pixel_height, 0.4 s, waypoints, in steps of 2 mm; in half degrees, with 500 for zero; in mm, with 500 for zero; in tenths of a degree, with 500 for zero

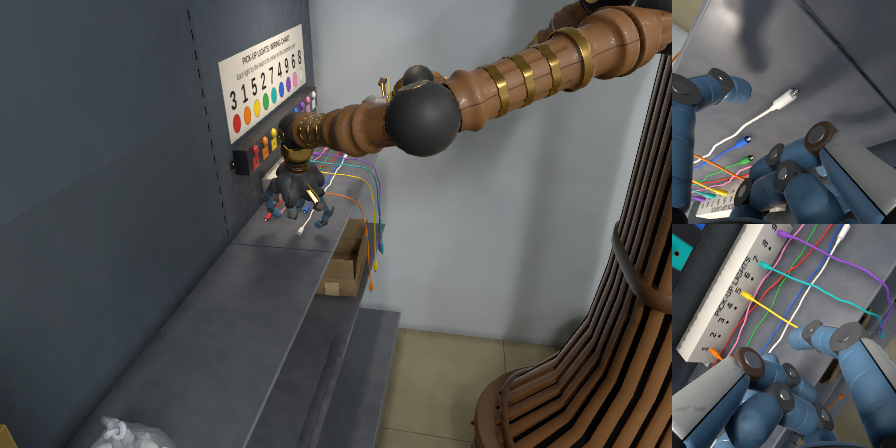R 40 499 1435, -55 68 48, 61 72 -34, 0, tips 0 26 138, 19 0 179, 0 -23 90, -20 -1 179. L -129 602 1144, -10 94 34, -28 30 -91, 0, tips 0 -27 137, 54 0 179, 0 22 86, -54 0 179. Base. Camera 1641, -2 48 88, 100 5 0

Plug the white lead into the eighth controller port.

R357138571500500500500t500502497i500500500m500500502r500499499 L297217518500500500500t500499497i499500500m500500503r500500499 B500500500
